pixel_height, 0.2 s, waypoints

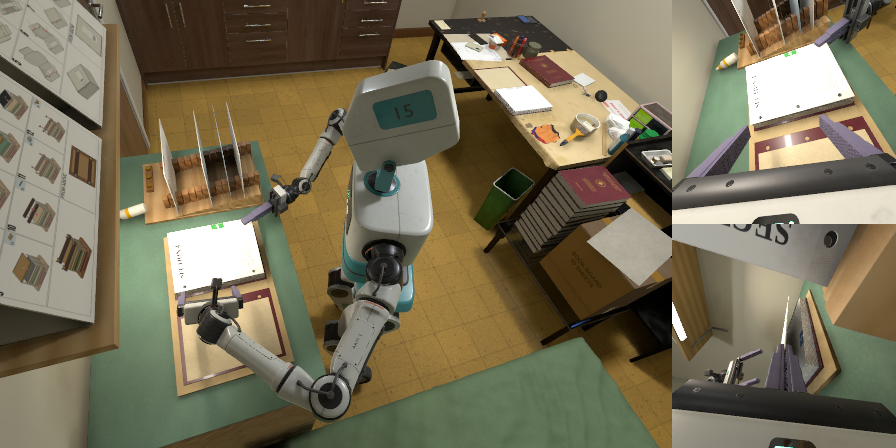R -196 1084 776, -73 5 -69, -4 99 11, 2. L -253 1029 471, -28 71 64, 96 15 26, 128. Base. Camera 1151, 9 80 59, 99 -12 0

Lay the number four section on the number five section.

R245221066500500500498 L208292123500500500500 B500500500
